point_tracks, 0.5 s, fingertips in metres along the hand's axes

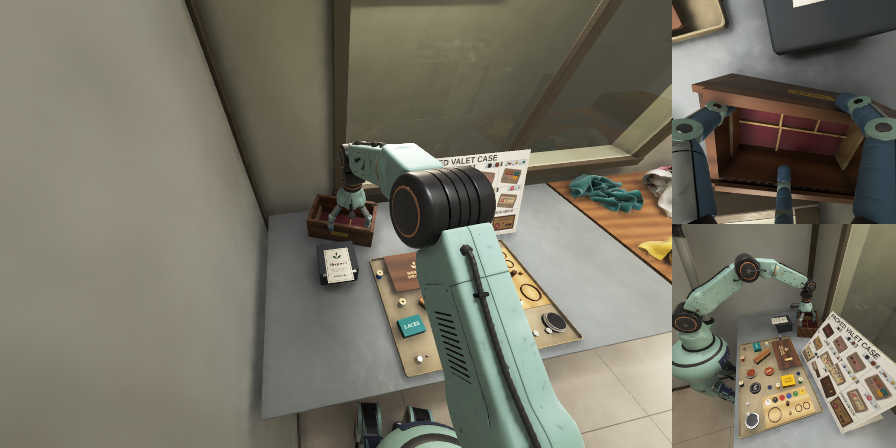R 47 -13 788, -1 67 74, -85 -40 35, 121, tips 0 -67 147, 63 34 146, -58 34 147. Base. Camera 665, 0 -66 -75
0: (350.3, 193.2, 0.699)
1: (366.3, 227.4, 0.764)
2: (331.4, 211.8, 0.813)
3 thumb: (0.000, -0.067, 0.147)
4 index: (0.063, 0.034, 0.146)
5 middle: (-0.058, 0.034, 0.147)
base: (0.000, 0.000, 0.000)

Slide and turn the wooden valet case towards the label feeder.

0: (351.8, 197.2, 0.687)
1: (365.6, 233.9, 0.745)
2: (334.8, 213.6, 0.807)
3 thumb: (0.000, -0.072, 0.146)
4 index: (0.053, 0.033, 0.147)
5 middle: (-0.059, 0.034, 0.146)
